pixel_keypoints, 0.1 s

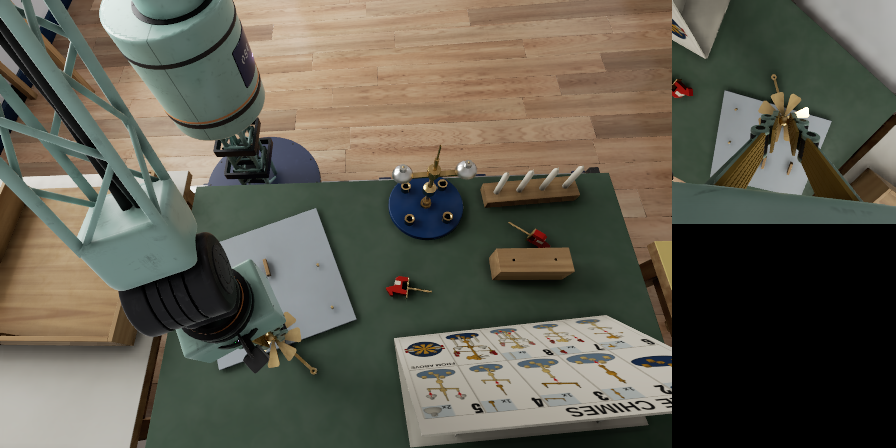R -122 201 680, 9 42 90, -88 45 -12, 18. Camera 1602, -10 -41 -91

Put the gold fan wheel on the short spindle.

R410644484438656486424669487
